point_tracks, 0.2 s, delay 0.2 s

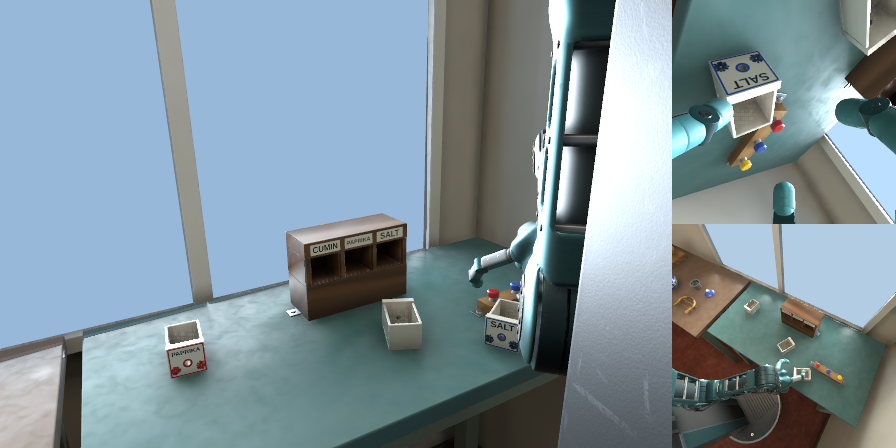R 269 94 710, -13 51 85, -42 -81 42, 84, tips 0 -50 153, 44 25 152, -43 25 152. Base. Camera 430, -4 -95 -30
0: (551.3, 248.3, 0.608)
1: (529.6, 314.2, 0.689)
2: (491.0, 256.0, 0.732)
3: (0.000, -0.050, 0.153)
4: (0.044, 0.025, 0.152)
5: (-0.043, 0.025, 0.152)
base: (0.000, 0.000, 0.000)

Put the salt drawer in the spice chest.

0: (515.5, 268.7, 0.608)
1: (507.5, 332.0, 0.688)
2: (499.0, 267.5, 0.737)
3: (0.000, -0.050, 0.152)
4: (0.043, 0.025, 0.152)
5: (-0.044, 0.026, 0.153)
